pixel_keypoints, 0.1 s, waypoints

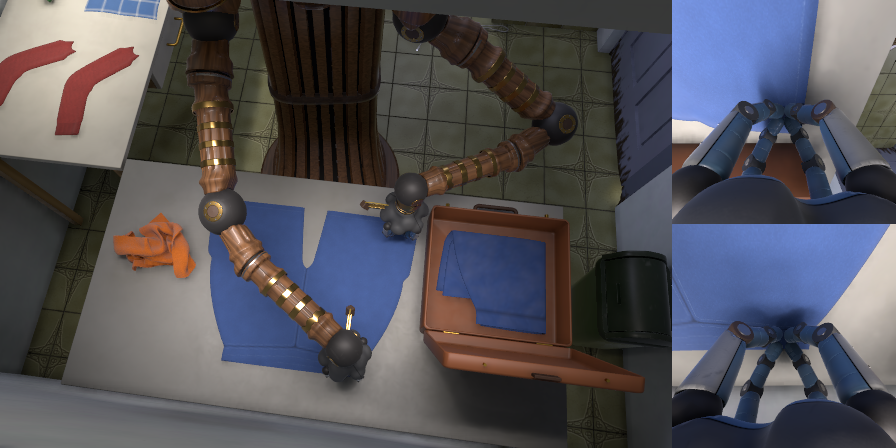R 25 368 1396, 3 34 94, 61 74 -28, 12, tips 0 -17 178, 14 0 176, 0 16 177, -16 0 177. L 189 10 1526, 2 33 94, -61 -74 28, 8, tips 0 14 179, 13 0 178, 0 -13 178, -13 0 179. Base. Camera 1477, -2 -34 -94

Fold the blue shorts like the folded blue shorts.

R508694500504691501513710500t500502501i500500502m500504502r495500502 L568482500560500499564507501t500495500i496500500m500504500r505500500 B500500500
